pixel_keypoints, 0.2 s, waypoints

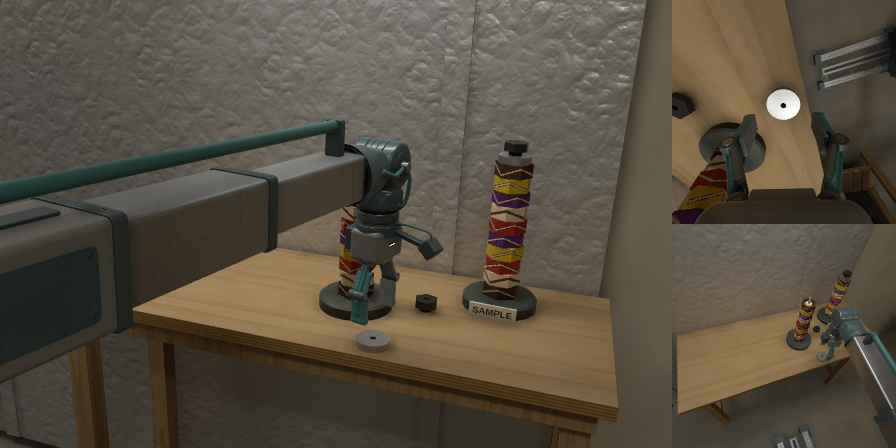R 58 130 1028, -2 95 31, -57 24 -79, 70. Camera 506, 3 -95 -31

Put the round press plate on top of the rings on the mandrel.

R541520501551614501521645502
